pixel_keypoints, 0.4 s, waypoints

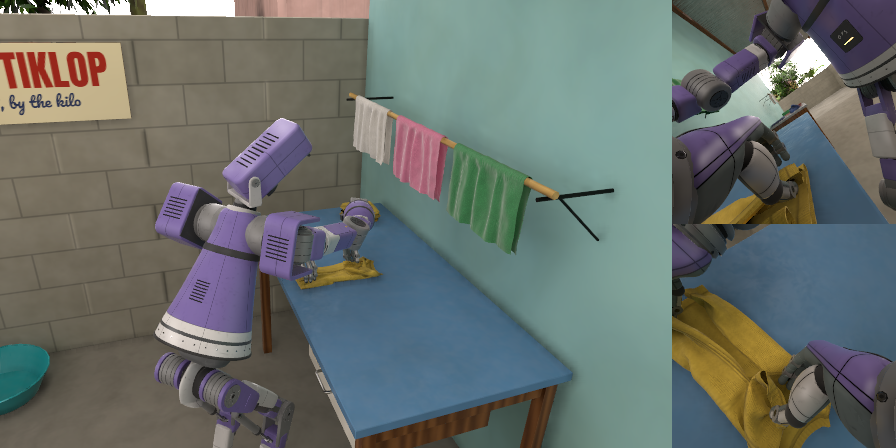R 72 150 1998, 23 95 -22, -47 31 83, 32, tips 15 23 125, 21 70 125, 4 70 125, -13 70 121. L -115 210 1877, 20 97 -13, -37 19 91, 31, tips 15 -24 124, 21 -70 125, 4 -70 126, -12 -70 122. Base. Camera 1804, 3 -91 -42

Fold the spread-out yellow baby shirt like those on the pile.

R509509501t500499500i500501500m500500500r500500500 L462532502466579504471578499i500500500m500500499r500500500 B500500500
